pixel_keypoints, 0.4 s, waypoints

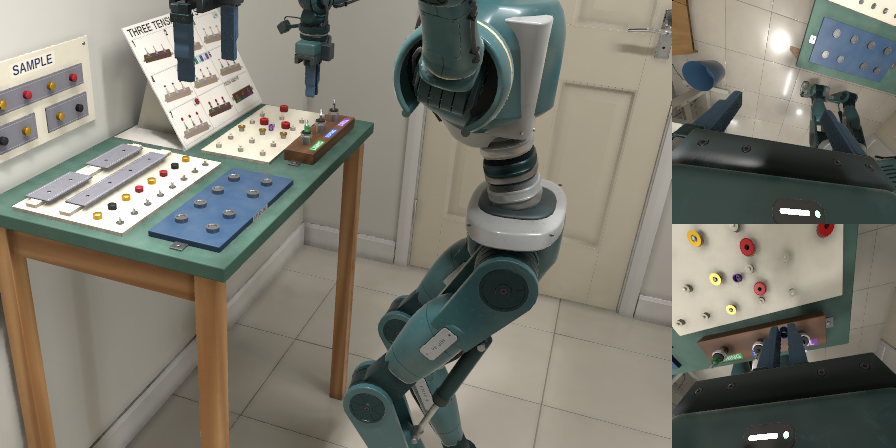R -56 -310 1717, -5 89 46, 34 -41 84, 12. L -168 -216 978, -5 89 45, 32 -41 85, 110. Base. Camera 1466, 5 -89 -45

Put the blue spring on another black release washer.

R486232463482313465486309462 L370127500 B500500500
